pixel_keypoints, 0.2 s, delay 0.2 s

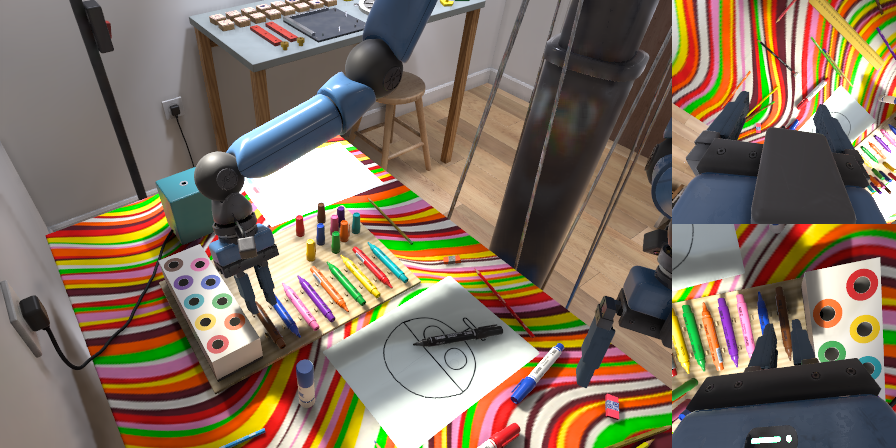R -127 130 824, 23 91 35, -83 37 -41, 23. L 312 171 501, -15 90 40, -91 -29 31, 94. Base. Camera 711, 0 -74 -67

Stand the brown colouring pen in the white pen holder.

R402520503435606502412622502 L850598499 B500500500
